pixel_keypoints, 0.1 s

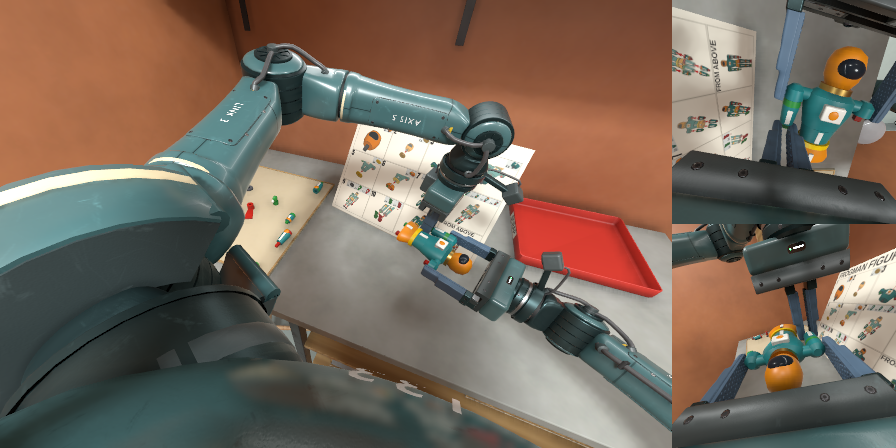R 198 55 480, -75 -49 44, 66 -52 54, 102. L 185 3 520, -10 63 77, -65 54 -54, 8. Base. Head 47 44. Camera 527, 0 -72 -69

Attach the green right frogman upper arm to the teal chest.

R674602499592572505618518494 L617432501585508494595492508 B500500500
